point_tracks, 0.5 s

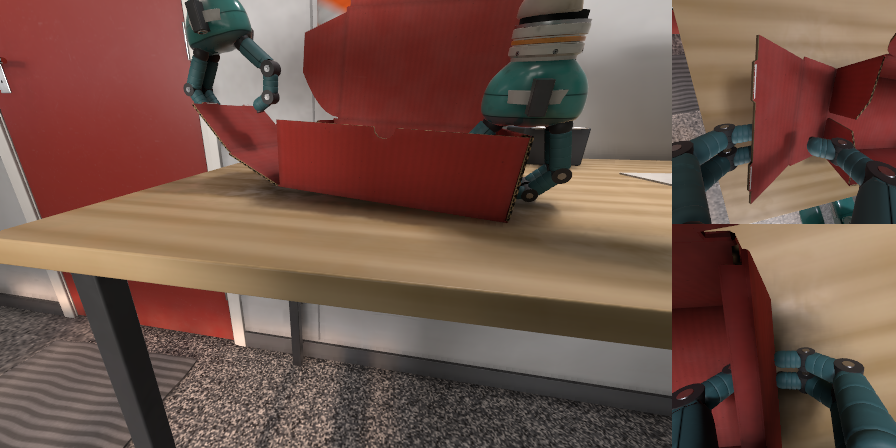R 206 -32 350, 5 87 49, 92 15 -35, 5, tips 0 -24 128, 12 -2 128, -12 -2 128. L -134 -156 416, 19 92 35, 93 -6 -36, 44, tips 0 31 129, 12 -30 131, -12 -30 130. Base. Camera 95, 0 -94 -35
0: (532.6, 88.7, 0.291)
1: (492.4, 195.4, 0.355)
2: (515.6, 197.8, 0.346)
3: (0.000, -0.024, 0.128)
4: (0.012, -0.002, 0.128)
5: (-0.012, -0.002, 0.128)
10: (214.9, 19.6, 0.375)
11: (261.4, 111.3, 0.405)
12: (225.3, 119.9, 0.428)
13: (0.000, 0.031, 0.129)
14: (0.012, -0.030, 0.131)
15: (-0.012, -0.030, 0.130)
base: (0.000, 0.000, 0.000)

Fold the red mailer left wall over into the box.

0: (529.4, 98.2, 0.295)
1: (493.6, 202.9, 0.357)
2: (512.4, 204.8, 0.349)
3: (0.000, -0.018, 0.129)
4: (0.012, -0.009, 0.123)
5: (-0.012, -0.008, 0.125)
10: (260.7, -24.2, 0.335)
11: (307.0, 81.1, 0.362)
12: (265.6, 92.3, 0.389)
15: (-0.012, -0.031, 0.130)
